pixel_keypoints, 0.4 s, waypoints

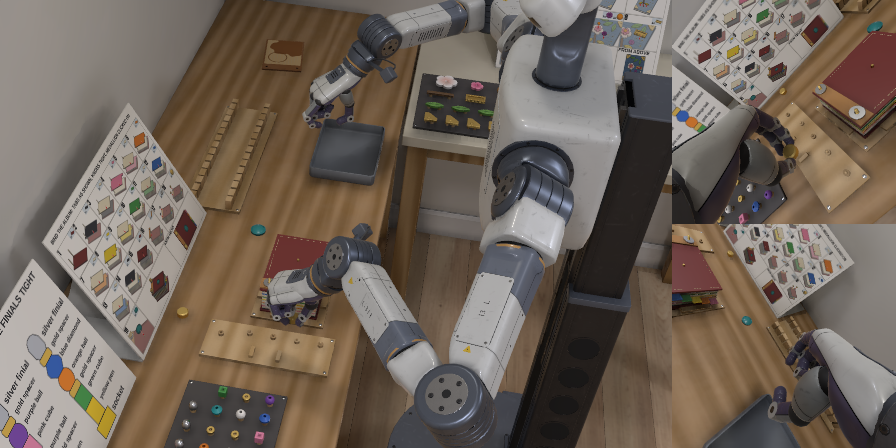R -16 -206 1978, -6 75 66, -94 19 -30, 19, tips 17 23 106, 17 70 108, 6 43 74, -10 40 66, -21 39 60. L -76 165 1644, -6 76 65, 92 29 -26, 11, tips 15 -34 124, 24 -63 126, 6 -57 124, -10 -40 58, -21 -41 52. Base. Camera 1325, 6 -75 -66

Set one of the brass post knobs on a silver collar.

R495283500501352500482356499t500500500i499500500m500500500r500500500l500500500 L445532522447610520440600522t503481493i498515495m500505498r500499499l500499499 B500500500
